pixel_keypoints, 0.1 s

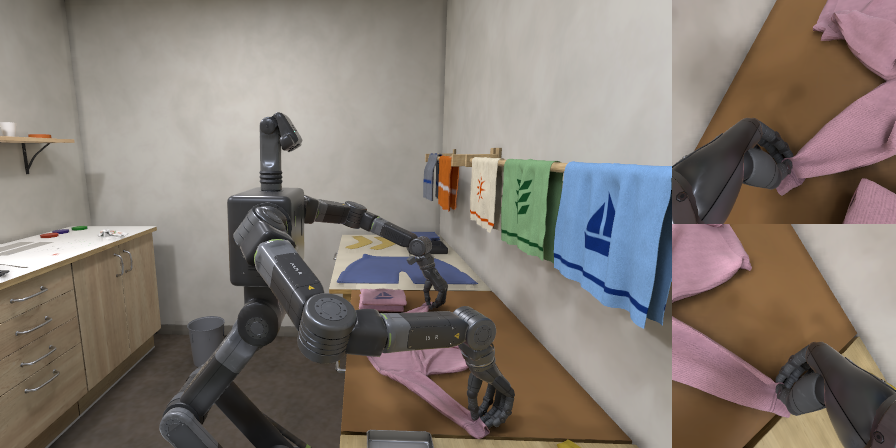R 308 417 877, -27 96 6, 89 22 41, 0, tips 15 43 121, 21 57 124, 4 56 124, -13 54 122, -28 56 109. L 353 303 1511, -19 93 32, -78 -34 52, 0, tips 15 -44 122, 22 -56 125, 4 -56 124, -13 -52 122, -28 -54 110. Base. Camera 1390, -1 -98 -18

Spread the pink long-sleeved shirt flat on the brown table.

R655706500t501505498i500496499m500499500r500501500l500501500 L601576500t500504501i499500500m500498501r500494500l500494500 B500500500
